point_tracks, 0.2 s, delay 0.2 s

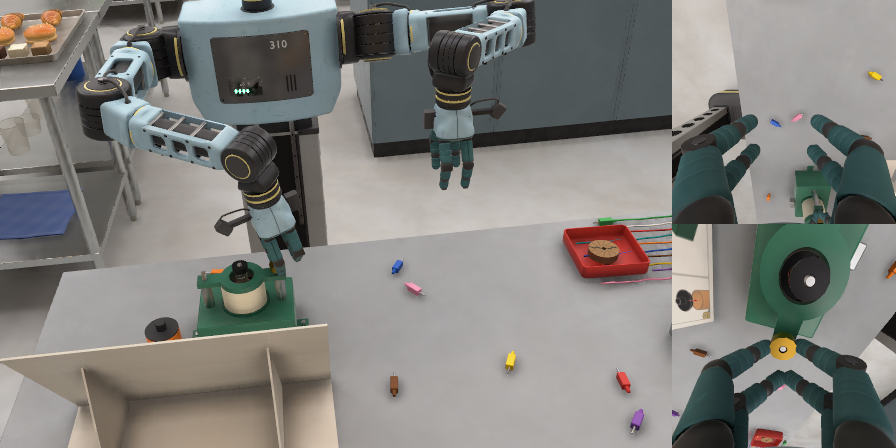R -86 61 1209, 22 76 61, -38 -51 77, 20, tips 18 -19 131, 19 17 130, -19 6 126, -19 -5 126. L 205 -95 1251, 6 82 57, 8 57 -82, 54, tips 19 35 131, 19 -35 131, -19 -35 131, -19 34 131. Base. Camera 885, -6 -82 -57
0: (265.9, 204.1, 1.135)
1: (288.9, 264.6, 1.193)
2: (281.4, 251.9, 1.224)
3: (0.018, -0.019, 0.131)
4: (0.019, 0.017, 0.130)
5: (-0.019, 0.006, 0.126)
6: (-0.019, -0.005, 0.126)
10: (451.6, 109.2, 1.183)
11: (453.6, 180.9, 1.221)
12: (444.8, 160.0, 1.282)
13: (0.019, 0.035, 0.131)
14: (0.019, -0.035, 0.131)
15: (-0.019, -0.035, 0.131)
16: (-0.019, 0.034, 0.131)
base: (0.000, 0.000, 0.000)

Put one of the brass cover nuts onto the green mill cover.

0: (265.7, 203.6, 1.138)
1: (277.2, 268.9, 1.186)
2: (287.4, 261.5, 1.202)
3: (0.019, -0.003, 0.125)
4: (0.018, -0.006, 0.120)
5: (-0.019, -0.003, 0.121)
6: (-0.019, 0.005, 0.121)
10: (451.4, 109.4, 1.182)
11: (453.6, 181.1, 1.221)
12: (444.8, 160.1, 1.282)
16: (-0.019, 0.035, 0.131)
